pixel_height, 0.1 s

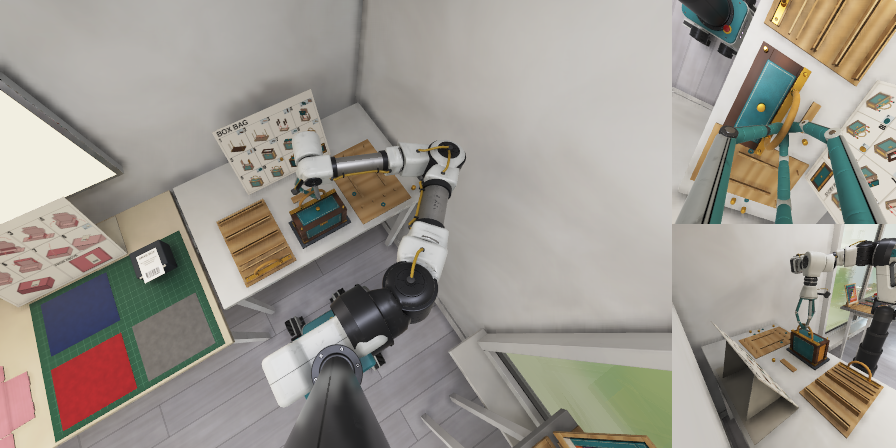R -93 941 481, -5 100 5, -50 -7 86, 0, tips 0 -5 199, 4 2 200, -5 2 199. Base. Camera 1135, 0 93 36, 100 0 0

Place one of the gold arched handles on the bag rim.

R311193188500500500508t500511496i484491493m514492493 B500500500
